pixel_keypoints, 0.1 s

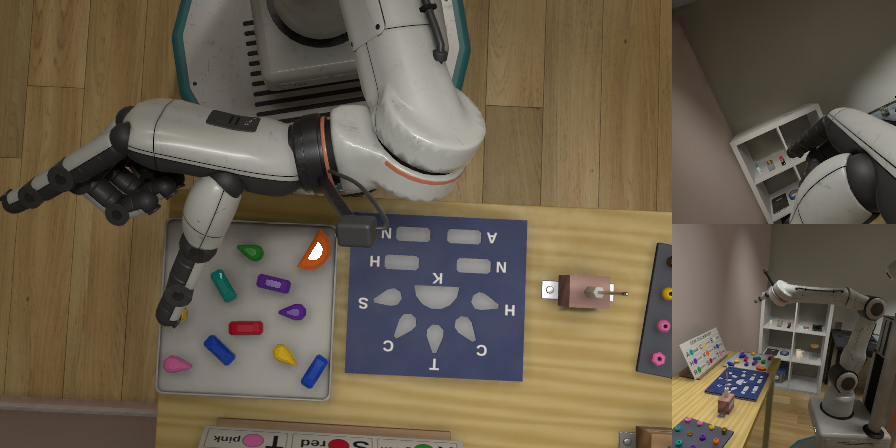R -204 23 655, -67 65 35, -74 -62 -26, 97, tips 21 -16 175, 22 143 178, 9 62 108, -15 57 99, -31 54 94. Base. Camera 1011, 0 -7 -100

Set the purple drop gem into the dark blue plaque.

R344396500312599500206478501t500500500i500502499m500499498r500500496l501501491
